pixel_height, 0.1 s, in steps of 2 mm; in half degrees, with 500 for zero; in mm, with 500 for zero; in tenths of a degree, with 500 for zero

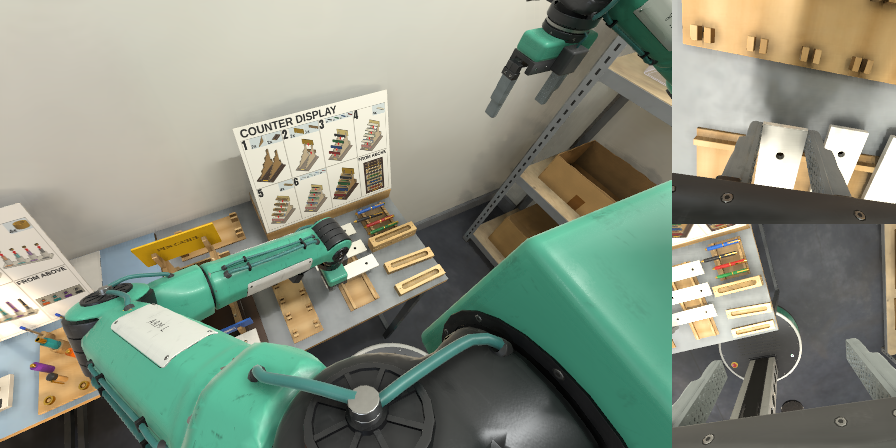R 353 325 494, 0 100 0, 92 0 39, 110. L 15 752 321, 1 100 0, -45 0 90, 40. Base. Camera 1580, 4 83 55, 100 -5 0

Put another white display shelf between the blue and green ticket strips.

R518101627500500500500 L322274436500500501497 B500500500
